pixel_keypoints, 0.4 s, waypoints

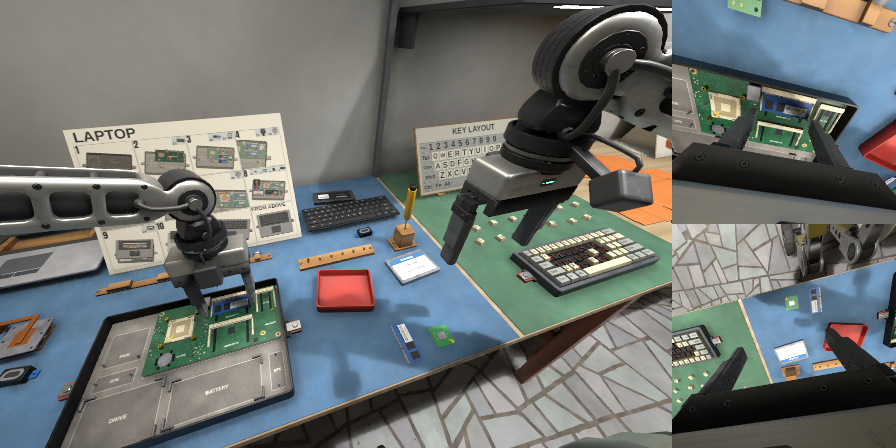R 204 27 329, 0 78 63, -96 18 -23, 110. L -194 138 439, 4 85 52, 95 -19 24, 73. Base. Head -17 39. Camera 423, 0 -78 -63

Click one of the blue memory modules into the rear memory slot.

L372534517403615478380623507 B499500500 E502500
